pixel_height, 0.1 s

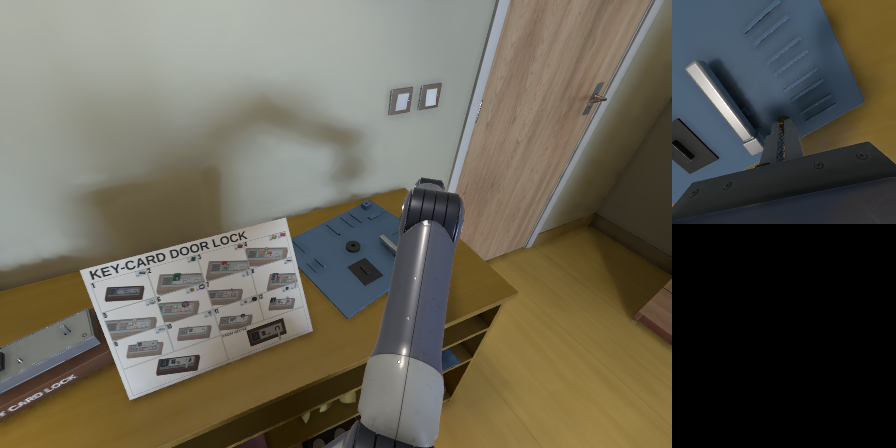R 248 700 710, 0 100 -1, 94 1 35, 5. Base. Camera 734, 0 64 77, 100 0 0

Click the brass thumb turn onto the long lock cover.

R415250039500500500495 B500500500
